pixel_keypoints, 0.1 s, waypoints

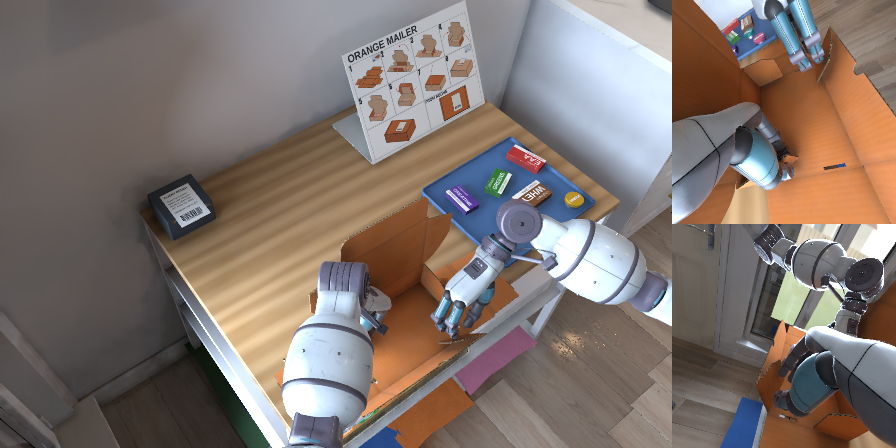R 262 212 1276, -6 80 60, -85 27 -45, 25, tips 21 36 153, 30 81 154, 6 81 154. L 52 243 1297, -22 76 61, -60 39 -70, 0, tips 23 -41 153, 30 -60 153, 6 -59 151. Base. Camera 1996, 1 -61 -79

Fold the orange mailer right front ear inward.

R633588502631644503613656500t500500500i500500500m500501500 L536618511518680507526671510t501474491i499512494m500501499 B500500500
